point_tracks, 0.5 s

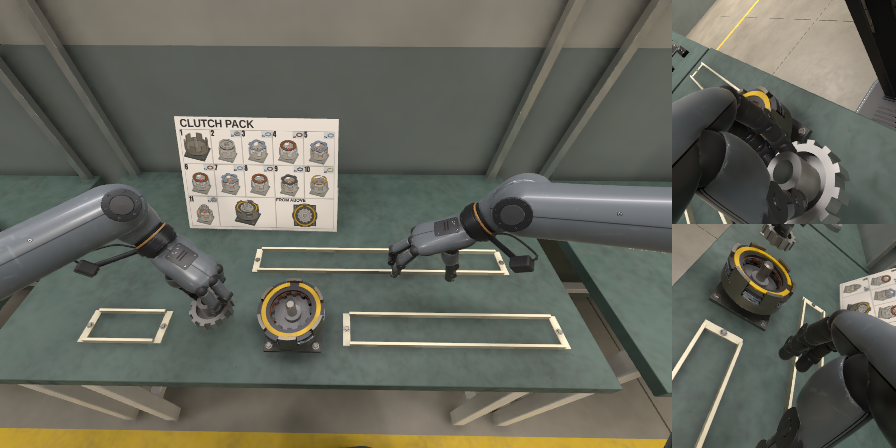R 168 93 569, 0 68 74, -98 -14 12, 88, tips 17 -6 124, 28 99 125, 6 99 125, -13 41 66. L -248 147 562, 0 67 74, -93 -28 25, 26, tips 16 -26 123, 26 -70 125, 6 -67 124, -13 -42 57. Base. Camera 632, 0 -67 -74
0: (437.1, 230.2, 0.481)
1: (449.9, 275.1, 0.562)
2: (393.3, 266.3, 0.576)
3: (0.017, -0.006, 0.124)
4: (0.028, 0.099, 0.125)
5: (0.006, 0.099, 0.125)
6: (-0.013, 0.041, 0.066)
10: (181.5, 264.0, 0.472)
11: (196.5, 295.1, 0.568)
12: (215.9, 303.2, 0.556)
13: (0.016, -0.026, 0.123)
14: (0.026, -0.070, 0.125)
15: (0.006, -0.067, 0.124)
16: (-0.013, -0.042, 0.057)
base: (0.000, 0.000, 0.000)

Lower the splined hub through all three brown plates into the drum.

0: (437.6, 230.4, 0.481)
1: (450.2, 275.3, 0.562)
2: (393.5, 266.5, 0.576)
4: (0.029, 0.099, 0.125)
6: (-0.013, 0.041, 0.067)
10: (244.0, 248.2, 0.447)
11: (253.0, 284.9, 0.540)
12: (266.7, 291.7, 0.531)
13: (0.021, -0.059, 0.110)
14: (0.024, -0.051, 0.118)
15: (0.006, -0.051, 0.117)
